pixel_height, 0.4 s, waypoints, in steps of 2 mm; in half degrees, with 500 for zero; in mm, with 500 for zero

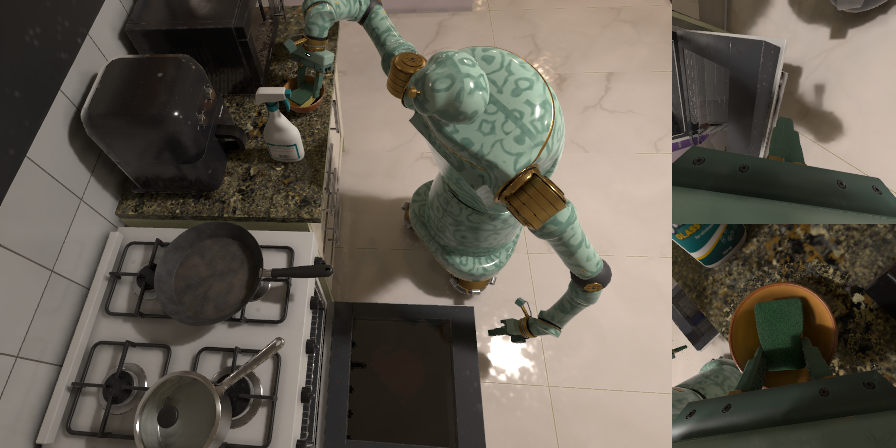R -153 858 884, -25 90 -36, -82 1 58, 46. L 433 1484 306, -64 77 4, 77 64 -5, 0. Camera 1715, -7 89 46, 100 8 0

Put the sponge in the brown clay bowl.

R307089428500499500497 L491332116
